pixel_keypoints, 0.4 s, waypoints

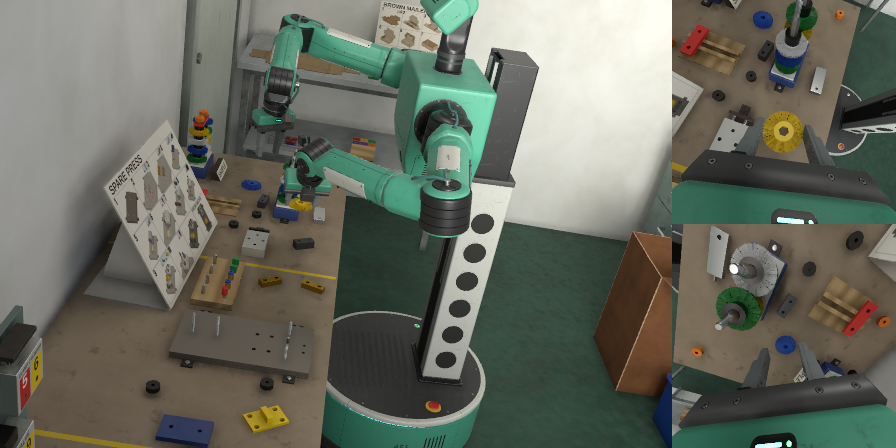R -189 -203 2130, -21 82 53, -82 15 -55, 42. L -88 -57 1940, -21 45 87, 98 7 20, 57. Base. Camera 1771, 15 -88 -46

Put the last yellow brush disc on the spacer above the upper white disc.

R404327497403382499389390492 L468354537473394534448390536 B500500500
